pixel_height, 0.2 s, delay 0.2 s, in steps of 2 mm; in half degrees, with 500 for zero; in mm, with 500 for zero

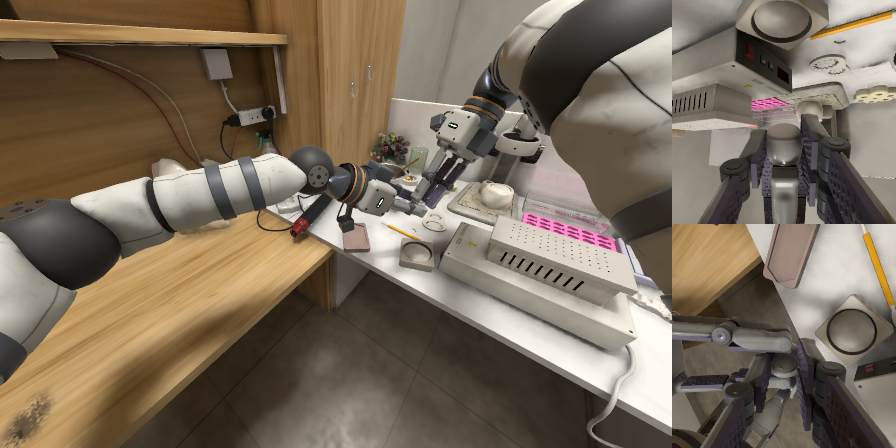R 175 225 385, -44 88 -18, 82 47 33, 21. L 152 245 375, 82 47 33, -37 1 93, 26. Camera 1158, 0 61 79, 100 0 0

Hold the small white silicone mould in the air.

R419201459 L411205456500500500496
